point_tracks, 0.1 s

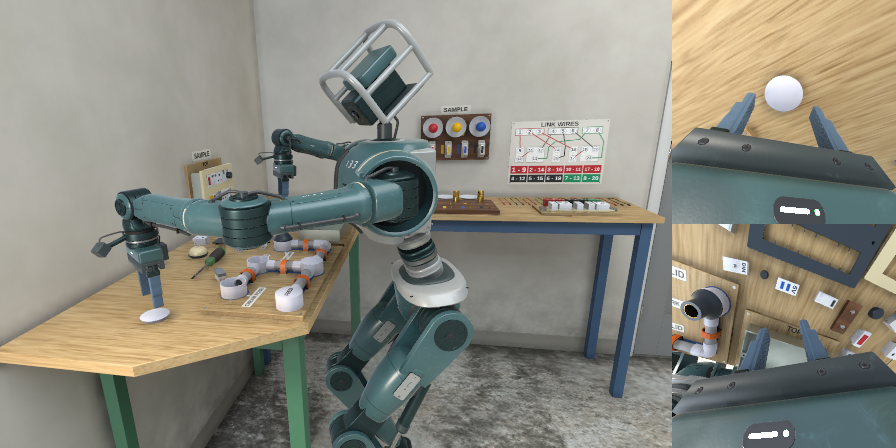R -189 -95 1423, -2 97 24, -37 -23 90, 42. L -411 159 886, 4 96 26, -64 -18 74, 77. Base. Camera 1277, -4 -96 -26
0: (282.0, 162.6, 1.395)
1: (284.6, 197.9, 1.395)
2: (280.2, 194.9, 1.451)
10: (141.8, 243.2, 0.854)
11: (144.6, 287.9, 0.922)
12: (157.5, 301.4, 0.850)
base: (0.000, 0.000, 0.000)

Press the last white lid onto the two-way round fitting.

10: (144.1, 255.9, 0.862)
11: (146.6, 299.3, 0.929)
12: (159.6, 313.7, 0.857)
